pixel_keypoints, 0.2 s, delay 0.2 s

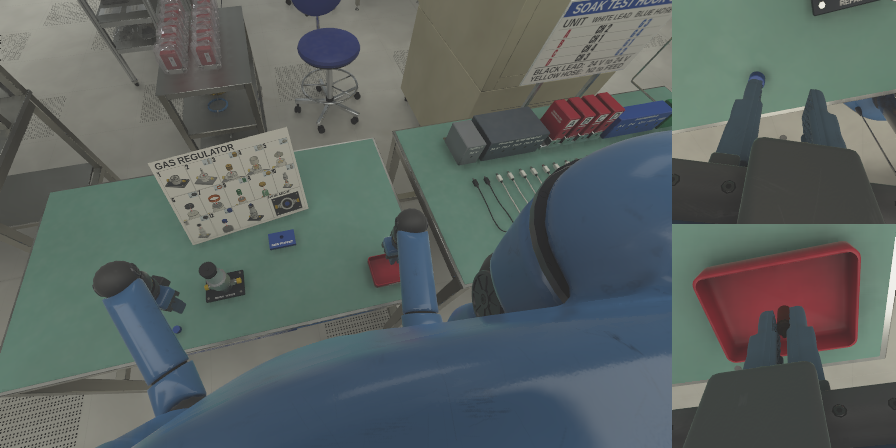R 183 108 908, 0 49 87, 98 -19 11, 11. L -438 220 780, 1 48 87, 98 16 -10, 34. Base. Camera 916, 0 -49 -87

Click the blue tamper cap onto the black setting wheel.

R565525500555552500560550499 L307636548342648546322651537 B500500500
